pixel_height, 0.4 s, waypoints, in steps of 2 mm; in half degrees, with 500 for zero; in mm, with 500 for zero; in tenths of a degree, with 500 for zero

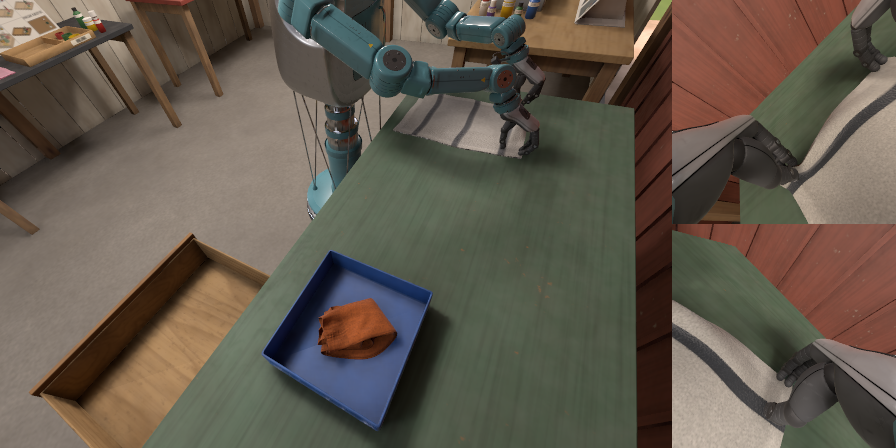R 467 620 755, -3 100 2, 87 3 -48, 35, tips 15 21 124, 21 71 125, 4 72 125. L 556 600 956, 0 100 0, -86 0 51, 0, tips 15 -36 126, 22 -52 126, 4 -52 126. Base. Camera 1437, -8 77 63, 99 10 0

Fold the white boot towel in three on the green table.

R510147406500500501491t500505500i500496500m500496501 L521101418500500500499t502479493i497514494m500506497 B500500500
